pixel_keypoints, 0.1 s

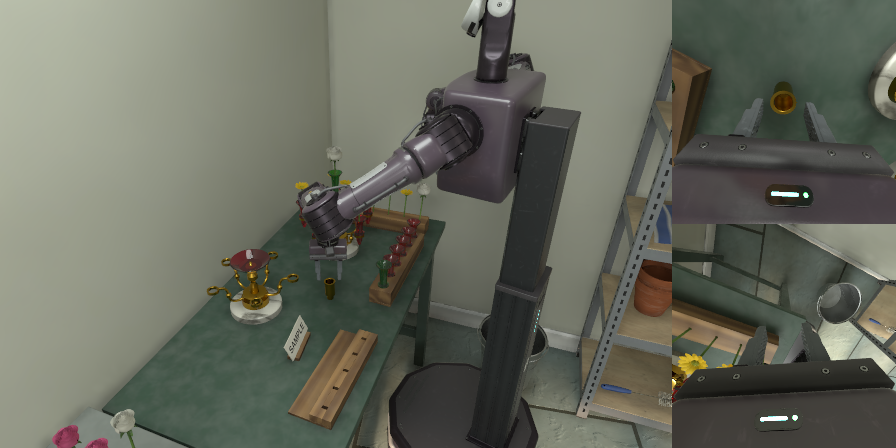R 369 -204 1890, 3 86 51, 100 -7 6, 44. L -21 159 1498, 2 86 50, -100 2 1, 53. Base. Camera 984, -3 -86 -51

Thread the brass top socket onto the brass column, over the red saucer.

R595377500 L491534506481582506504582506 B500500500
